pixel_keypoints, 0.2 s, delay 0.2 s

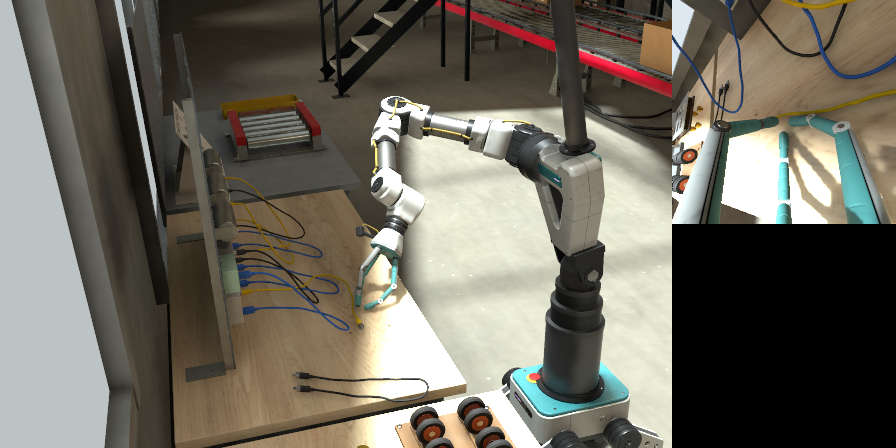R 65 201 1823, -42 88 -23, 46 42 78, 18, tips 0 -16 199, 13 7 199, -13 7 199. Base. Camera 986, -7 -90 -43

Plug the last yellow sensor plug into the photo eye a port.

R535552497520614487526622492t500498500i503502501m497502500 B500500500
